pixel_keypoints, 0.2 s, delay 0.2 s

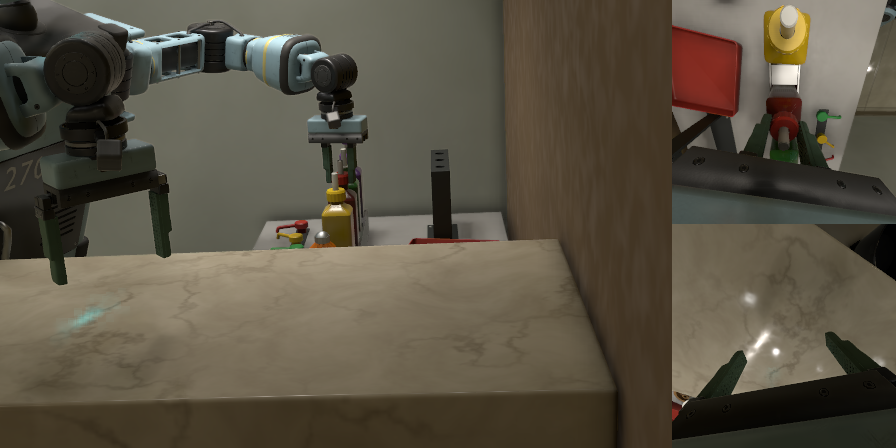R -243 38 1129, 7 95 30, -82 22 -53, 110. L 10 -95 2082, 6 95 29, -95 -3 30, 36. Base. Camera 705, -7 -95 -29

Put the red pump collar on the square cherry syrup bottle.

R262390500 L500342500501426507508433493 B500500500
